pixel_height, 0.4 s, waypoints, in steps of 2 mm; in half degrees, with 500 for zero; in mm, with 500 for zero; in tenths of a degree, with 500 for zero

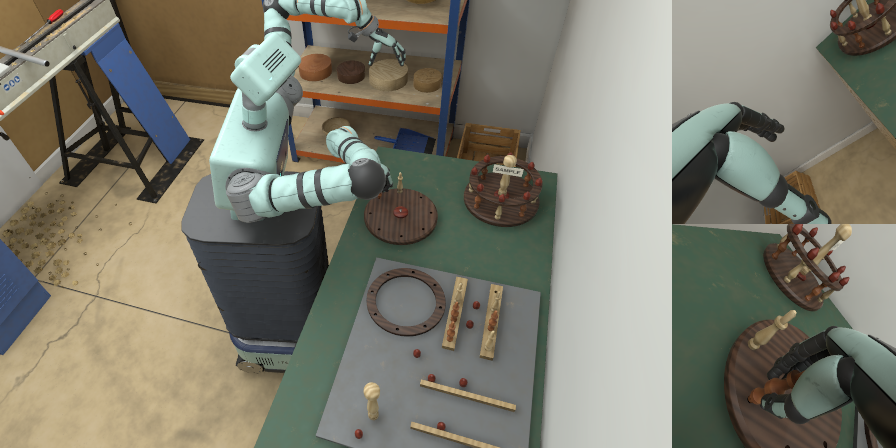R 47 1066 1078, 1 100 0, 97 -1 -24, 13, tips 12 26 104, 20 51 106, 5 52 105. L 92 868 1438, 0 100 0, -99 0 10, 81, tips 13 10 103, 18 -89 104, 3 -90 105. Base. Camera 2014, -6 75 66, 100 8 0

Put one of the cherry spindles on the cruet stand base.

R378189469500500500487t502513496i498492498m500495499 L385062573 B500500500
